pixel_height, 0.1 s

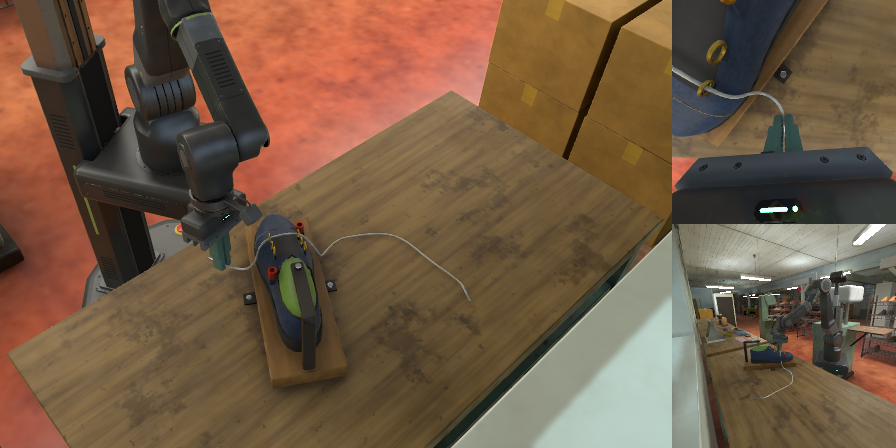R -165 892 729, 4 99 -14, -55 -9 -83, 3. Camera 946, 3 74 68, 100 -3 0

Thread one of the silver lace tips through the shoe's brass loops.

R222255067494543491497
